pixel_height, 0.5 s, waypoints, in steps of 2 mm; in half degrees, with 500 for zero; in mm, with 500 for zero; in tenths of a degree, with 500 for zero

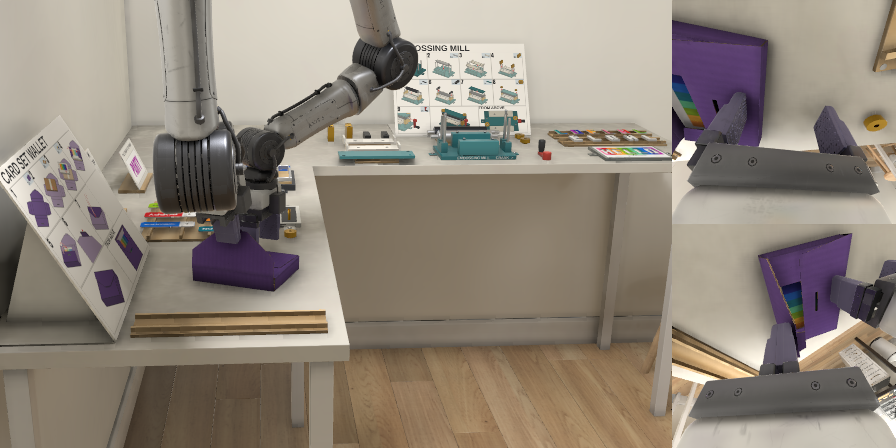R -179 486 1444, 9 96 28, 30 -29 91, 0. L -139 546 1594, -1 100 -3, 33 4 94, 85. Base. Camera 1384, 0 31 95, 100 -1 0

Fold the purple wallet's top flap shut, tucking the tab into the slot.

R221255433492500502500 L259240417502500499500 B500500500
